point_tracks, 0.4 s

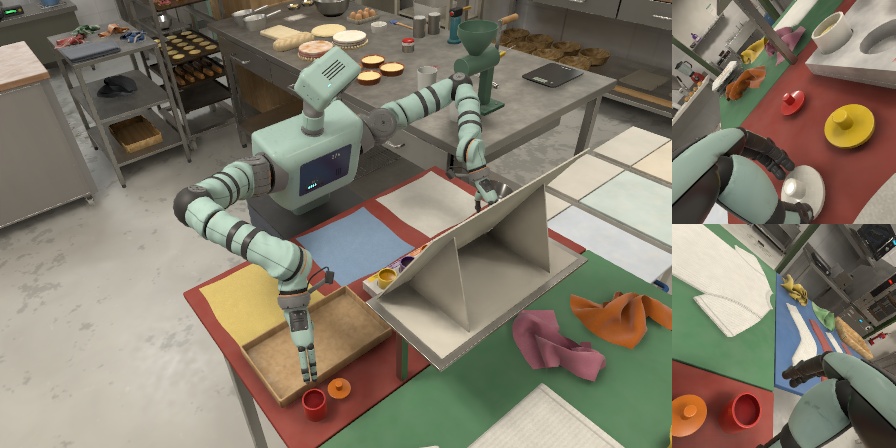R -56 272 1021, 7 78 62, 11 61 -78, 81, tips 13 -10 103, 20 88 105, 6 89 106. L 453 -26 1525, 7 78 62, -52 -50 69, 34, tips 13 -16 105, 20 -62 105, 6 -63 105. Base. Camera 1828, -7 -78 -62
0: (300.9, 317.4, 0.946)
1: (306.1, 336.8, 1.060)
2: (309.5, 377.4, 0.982)
3: (0.013, -0.010, 0.103)
4: (0.020, 0.088, 0.105)
5: (0.006, 0.089, 0.106)
10: (488.3, 181.7, 1.450)
11: (477.3, 210.0, 1.544)
12: (490.1, 218.7, 1.506)
13: (0.013, -0.016, 0.105)
14: (0.020, -0.062, 0.105)
15: (0.006, -0.063, 0.105)
base: (0.000, 0.000, 0.000)

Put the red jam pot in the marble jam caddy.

0: (302.8, 336.2, 0.945)
1: (307.9, 355.6, 1.055)
2: (311.1, 393.4, 0.984)
3: (0.013, -0.001, 0.104)
4: (0.020, 0.081, 0.105)
5: (0.006, 0.082, 0.105)
10: (488.3, 181.7, 1.450)
11: (477.3, 210.1, 1.544)
12: (490.2, 218.8, 1.506)
